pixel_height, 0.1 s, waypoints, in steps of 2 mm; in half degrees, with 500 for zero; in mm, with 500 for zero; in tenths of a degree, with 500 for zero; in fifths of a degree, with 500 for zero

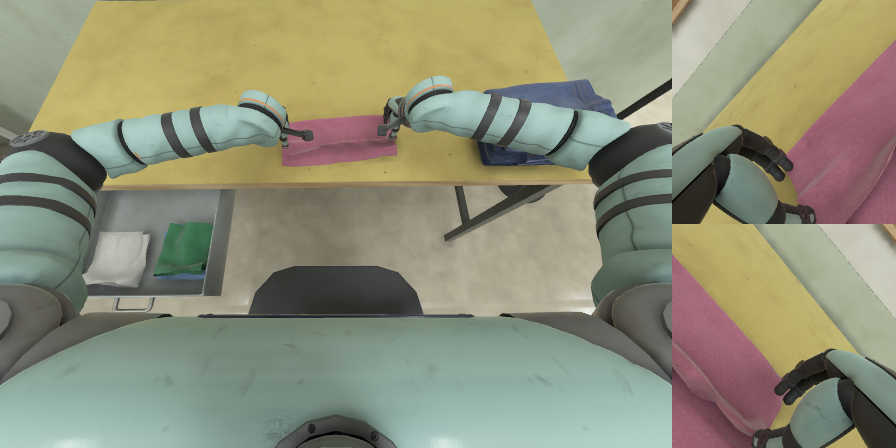R 140 478 425, -1 100 6, -12 -6 99, 36, tips 13 15 105, 18 64 105, 4 64 105. L -130 476 397, -1 100 6, 12 7 -99, 36, tips 13 -15 105, 18 -64 105, 4 -63 106. Base. Head 0 63. Camera 1322, 0 95 32, 100 0 0

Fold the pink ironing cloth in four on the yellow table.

R389118427500500500499t500500500i500501500m500501500 L284126428500500500501t500501500i500500500m500500499 B500500500 E500499
